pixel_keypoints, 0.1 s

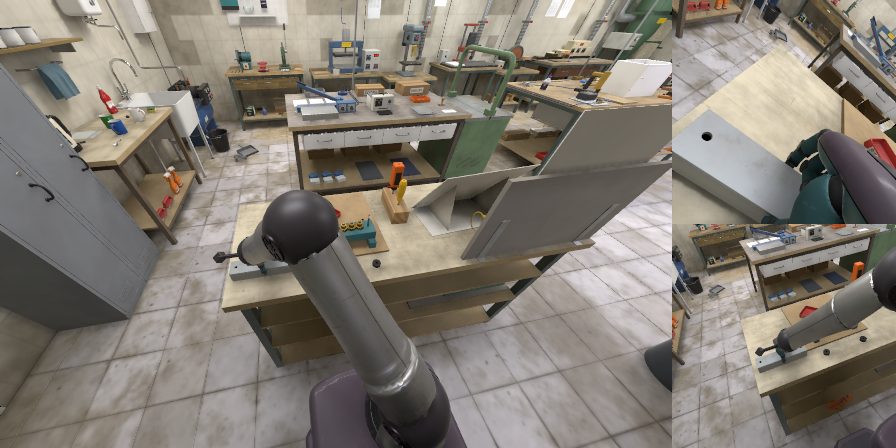R -258 145 815, 0 72 69, -19 -68 71, 33, tips 15 14 124, 15 79 125, 6 45 63, -10 43 56, -22 41 51. Base. Camera 708, 0 -72 -69

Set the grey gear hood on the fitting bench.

R421525499429565504429551495t500499500i500501500m500500500r500500500l501500500 B500500500
